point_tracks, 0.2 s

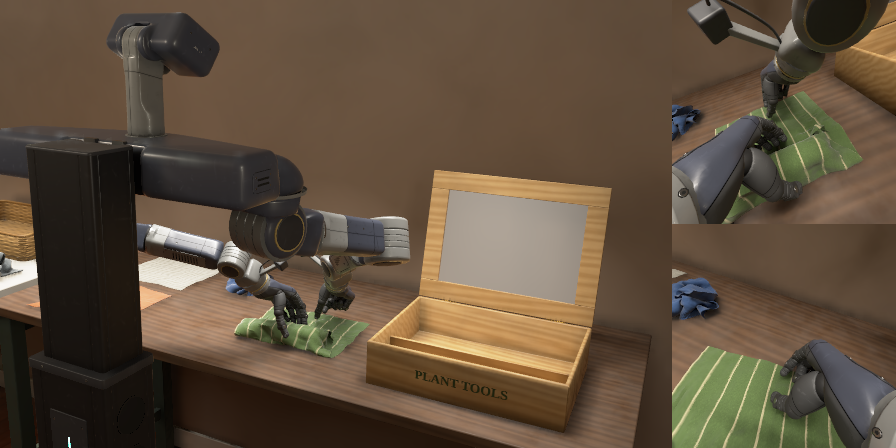R -37 231 1837, -40 82 41, 45 -21 87, 15, tips 15 26 124, 16 68 125, 6 44 74, -10 40 66, -21 39 60. L -103 250 1702, 31 95 7, -46 21 -86, 64, tips 15 -7 125, 21 -86 125, 4 -87 125, -13 -87 122, -27 -89 109. Base. Camera 1538, 2 -97 -25
0: (339.2, 274.7, 1.788)
1: (318.0, 312.9, 1.822)
2: (324.2, 308.6, 1.852)
3: (0.015, 0.026, 0.124)
4: (0.016, 0.068, 0.125)
5: (0.006, 0.044, 0.074)
6: (-0.010, 0.040, 0.066)
7: (-0.021, 0.039, 0.060)
10: (277.2, 279.1, 1.694)
11: (283.8, 331.4, 1.665)
12: (301.5, 319.6, 1.738)
13: (0.015, -0.007, 0.125)
14: (0.021, -0.086, 0.125)
15: (0.004, -0.087, 0.125)
16: (-0.013, -0.087, 0.122)
17: (-0.027, -0.089, 0.109)
base: (0.000, 0.000, 0.000)

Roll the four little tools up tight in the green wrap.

0: (337.7, 279.2, 1.793)
1: (316.5, 317.2, 1.827)
2: (322.8, 312.9, 1.857)
5: (0.006, 0.043, 0.075)
6: (-0.010, 0.040, 0.065)
7: (-0.021, 0.039, 0.059)
10: (278.2, 284.6, 1.696)
11: (284.8, 337.0, 1.668)
12: (302.5, 324.9, 1.740)
17: (-0.027, -0.089, 0.110)
